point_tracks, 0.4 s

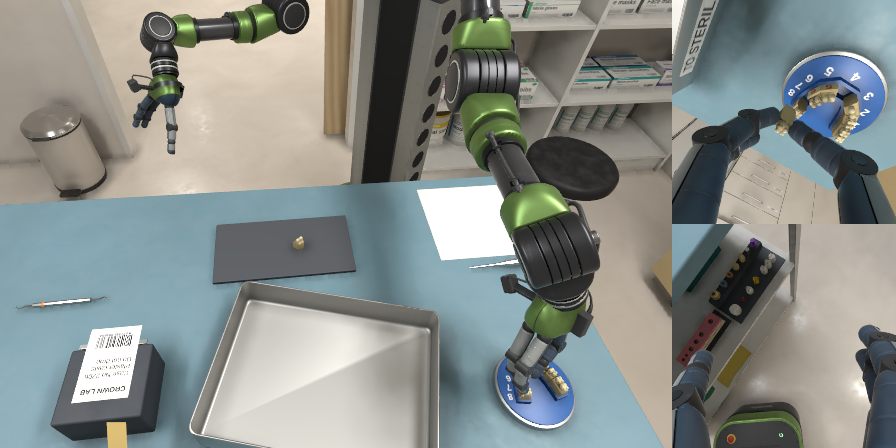R -448 -222 1064, -36 84 41, -71 -53 46, 126, tips 0 -75 146, 12 74 147, -12 74 147. L 287 218 632, -11 89 45, 85 -15 51, 16, tips 0 12 146, 12 -12 148, -12 -29 147. Base. Camera 703, 3 -66 -75
0: (164.3, 86.9, 1.015)
1: (170.4, 146.8, 1.031)
2: (139.8, 121.2, 1.098)
3: (0.000, -0.075, 0.146)
4: (0.012, 0.074, 0.147)
5: (-0.012, 0.074, 0.147)
10: (557.4, 305.7, 0.578)
11: (536.8, 366.9, 0.641)
12: (522.0, 374.9, 0.623)
13: (0.000, 0.012, 0.146)
14: (0.012, -0.012, 0.148)
15: (-0.012, -0.029, 0.147)
base: (0.000, 0.000, 0.000)

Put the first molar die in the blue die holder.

0: (164.2, 86.8, 1.015)
1: (170.3, 146.7, 1.031)
2: (139.8, 121.2, 1.098)
10: (567.3, 313.2, 0.583)
11: (542.6, 374.0, 0.644)
12: (531.6, 376.5, 0.637)
13: (0.000, 0.008, 0.145)
14: (0.012, -0.004, 0.145)
